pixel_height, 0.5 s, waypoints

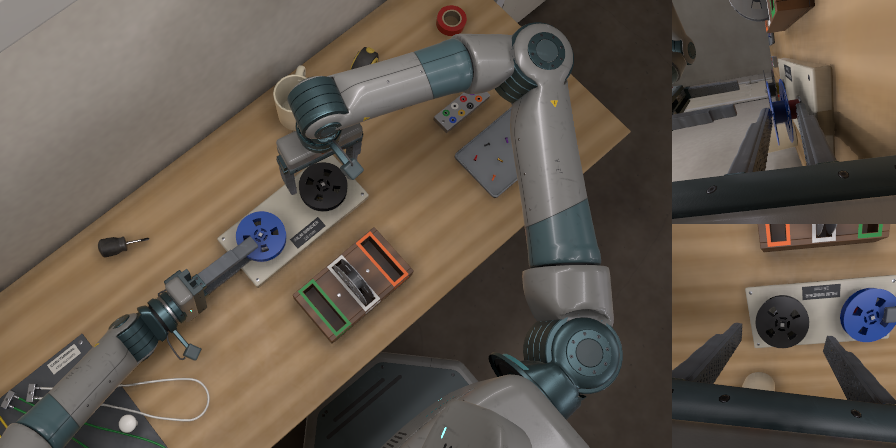R -21 1122 413, 0 100 0, -89 0 -46, 108. L -155 1213 294, 74 15 65, -11 99 -10, 33. Base. Camera 1265, 0 96 27, 100 0 0

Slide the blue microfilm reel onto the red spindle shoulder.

R321171143 L241254056500500501497 B500500500
